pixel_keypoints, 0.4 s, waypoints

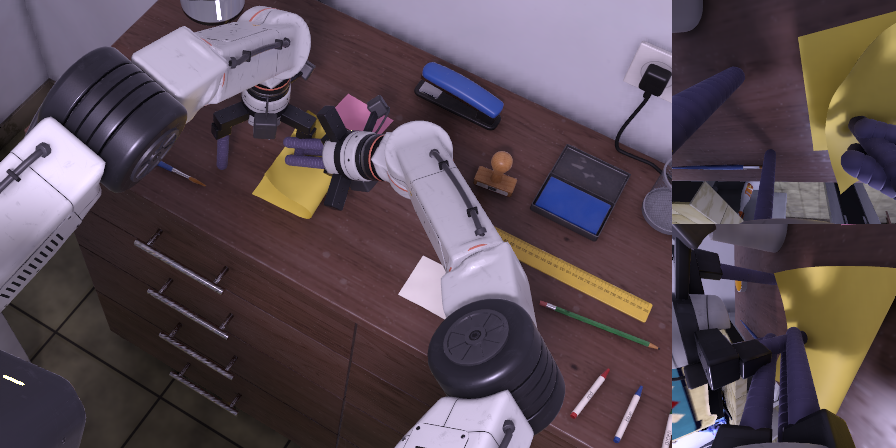R -61 -109 1338, -70 -11 71, 71 -22 67, 14. L -117 -119 1390, -14 49 86, 88 46 -13, 115. Camera 1132, 5 -53 -84

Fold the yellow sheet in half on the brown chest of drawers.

R507410522444405521460399521 L429320504463420505384358504
